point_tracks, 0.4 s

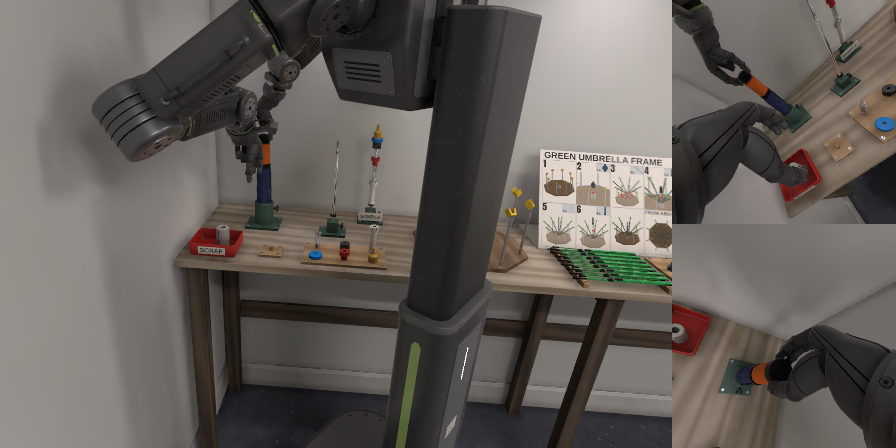R -204 -246 1253, 14 95 29, -89 -1 46, 27, tips 12 19 104, 21 59 106, 5 59 105, -8 35 48, -18 35 43. L -198 -121 1057, -6 92 39, -5 39 -92, 60, tips 13 -3 104, 20 -75 105, 6 -75 105, -9 -33 56, -18 -33 50. Base. Camera 545, 6 -92 -39
0: (254.5, 92.3, 1.218)
1: (269.6, 135.4, 1.242)
2: (256.0, 136.7, 1.264)
3: (0.012, 0.019, 0.104)
4: (0.021, 0.059, 0.106)
5: (0.005, 0.059, 0.105)
6: (-0.008, 0.035, 0.048)
7: (-0.018, 0.035, 0.043)
10: (251.5, 121.5, 1.010)
11: (248.2, 177.1, 1.020)
12: (255.7, 167.7, 1.093)
13: (0.013, -0.003, 0.104)
14: (0.020, -0.075, 0.105)
15: (0.006, -0.075, 0.105)
16: (-0.009, -0.033, 0.056)
17: (-0.018, -0.033, 0.050)
base: (0.000, 0.000, 0.000)

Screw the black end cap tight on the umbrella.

0: (264.8, 92.0, 1.233)
1: (262.7, 135.8, 1.239)
2: (264.2, 135.9, 1.270)
3: (0.015, 0.037, 0.100)
4: (0.019, 0.050, 0.104)
5: (0.005, 0.050, 0.102)
6: (-0.008, 0.036, 0.047)
10: (252.2, 121.4, 1.010)
11: (248.7, 177.0, 1.020)
12: (256.3, 167.6, 1.094)
